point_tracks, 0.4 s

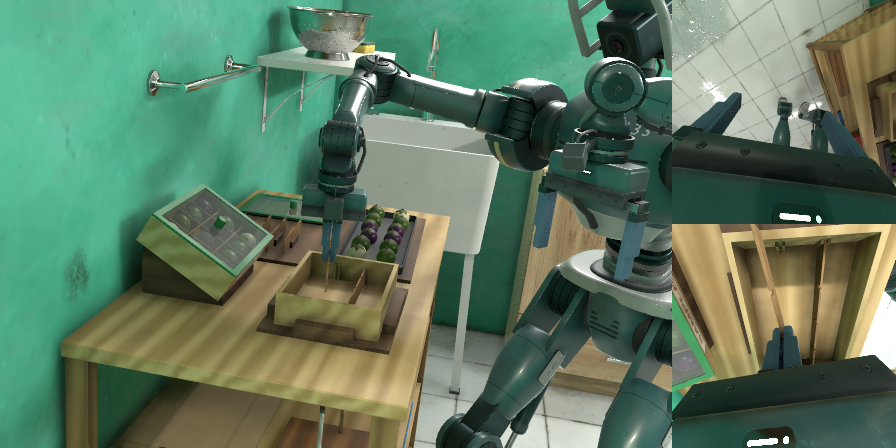R -12 54 1354, -9 95 30, 100 10 0, 2. L 306 36 946, -9 95 30, -61 -29 74, 110. Base. Camera 1318, 9 -95 -30
0: (334.6, 188.5, 1.318)
1: (322.1, 252.5, 1.354)
2: (334.5, 253.7, 1.354)
10: (598.4, 158.1, 0.910)
11: (537.7, 236.1, 0.994)
12: (626.2, 269.3, 0.898)
base: (0.000, 0.000, 0.000)

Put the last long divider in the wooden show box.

0: (334.0, 193.1, 1.314)
1: (322.1, 257.3, 1.350)
2: (333.4, 258.4, 1.350)
10: (598.5, 158.1, 0.910)
11: (537.7, 236.1, 0.994)
12: (626.2, 269.3, 0.898)
